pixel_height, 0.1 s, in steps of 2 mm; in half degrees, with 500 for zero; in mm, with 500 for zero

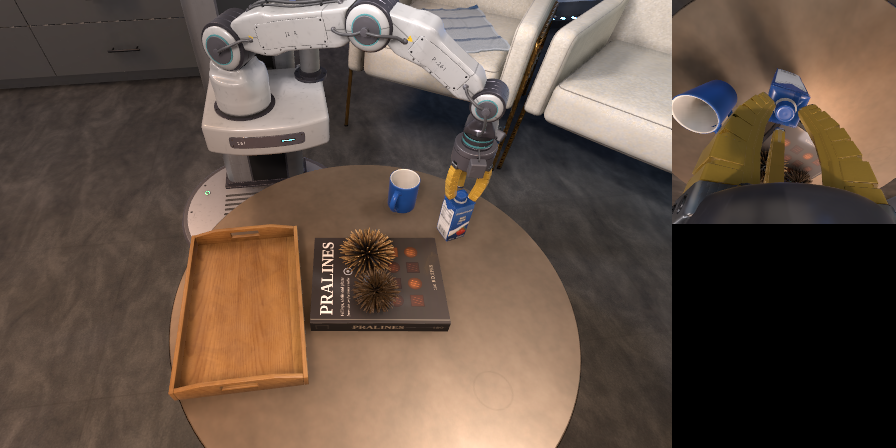R 290 683 700, 0 100 0, 81 0 -59, 35. Camera 1258, -1 75 66, 100 1 0

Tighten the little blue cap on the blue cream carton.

R461190289500500500499
